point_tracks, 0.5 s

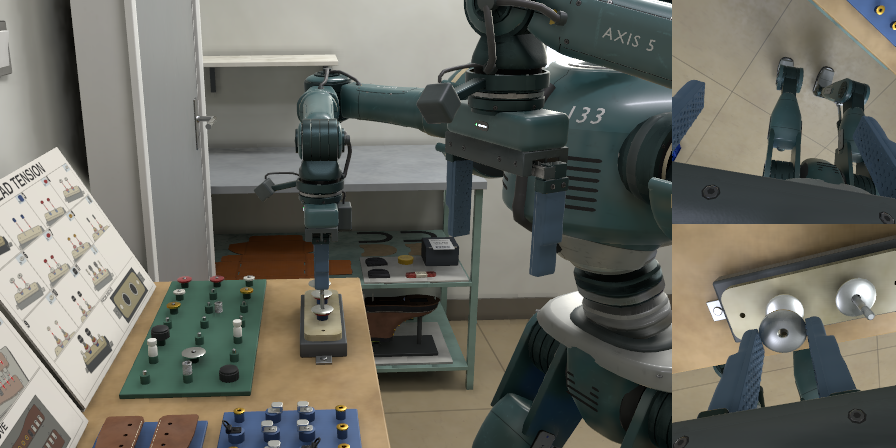R -22 79 1143, 0 96 29, -4 -29 96, 32. L 146 15 681, 1 95 30, -44 -26 86, 110. Base. Camera 518, -1 -96 -30
0: (319.5, 198.9, 1.108)
1: (320.8, 281.7, 1.118)
2: (320.0, 269.4, 1.168)
10: (504.4, 106.6, 0.646)
11: (455.4, 220.8, 0.737)
12: (545.7, 261.6, 0.626)
base: (0.000, 0.000, 0.000)

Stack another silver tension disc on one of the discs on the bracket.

0: (321.7, 199.5, 1.108)
1: (322.9, 281.8, 1.120)
2: (322.1, 270.5, 1.166)
10: (504.5, 106.8, 0.646)
11: (455.5, 220.9, 0.737)
12: (545.8, 261.7, 0.626)
